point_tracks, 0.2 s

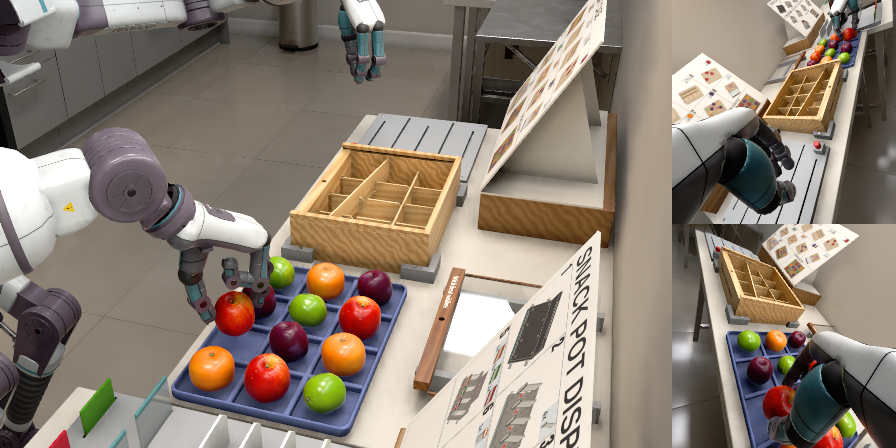R -133 101 993, 1 86 51, 89 -24 39, 28, tips 22 25 153, 22 90 154, 9 56 79. L 48 -303 1512, 1 87 50, -45 -44 77, 16, tips 22 -40 153, 34 -76 155, 9 -76 154. Base. Camera 1459, -1 -86 -50
0: (224.6, 221.2, 0.932)
1: (214.5, 306.6, 0.984)
2: (249.4, 296.3, 1.002)
3: (0.022, 0.025, 0.153)
4: (0.022, 0.090, 0.154)
5: (0.009, 0.056, 0.079)
10: (359.6, 7.8, 1.452)
11: (354.9, 66.6, 1.526)
12: (363.6, 71.8, 1.498)
13: (0.022, -0.040, 0.153)
14: (0.034, -0.076, 0.155)
15: (0.009, -0.076, 0.154)
base: (0.000, 0.000, 0.000)

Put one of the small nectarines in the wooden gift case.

0: (227.1, 186.8, 0.917)
1: (222.3, 273.8, 0.971)
2: (246.4, 267.1, 0.984)
3: (0.023, 0.036, 0.151)
4: (0.024, 0.080, 0.152)
10: (359.6, 7.9, 1.452)
11: (354.9, 66.6, 1.526)
12: (363.6, 71.8, 1.498)
15: (0.009, -0.077, 0.154)
